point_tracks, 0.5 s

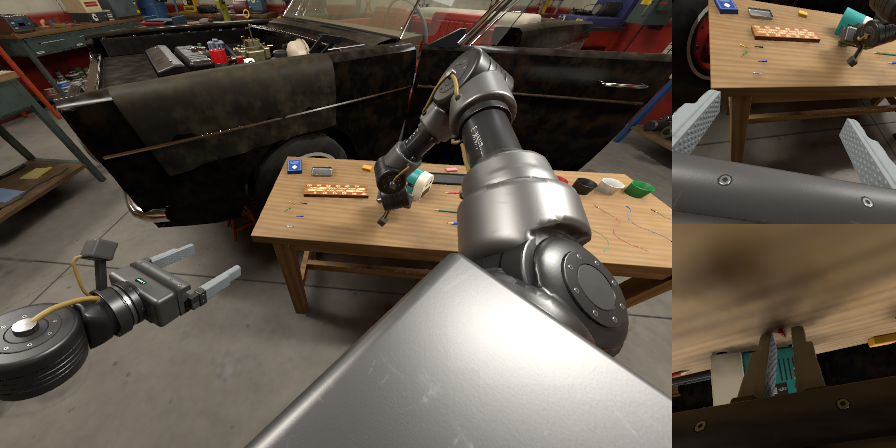R 219 -92 836, 25 -7 96, -94 -25 23, 15. L -236 70 419, 41 -31 86, 90 29 -32, 110. Camera 563, 0 -68 -73
0: (393.6, 197.1, 0.721)
1: (398.4, 199.4, 0.832)
2: (388.9, 197.3, 0.841)
10: (132.4, 299.2, 0.316)
11: (234.7, 273.2, 0.397)
12: (184.8, 248.9, 0.440)

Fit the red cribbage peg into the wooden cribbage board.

0: (393.6, 197.3, 0.722)
1: (396.3, 199.1, 0.835)
2: (390.9, 197.9, 0.840)
10: (133.0, 299.0, 0.316)
11: (235.2, 273.0, 0.398)
12: (185.2, 248.8, 0.440)
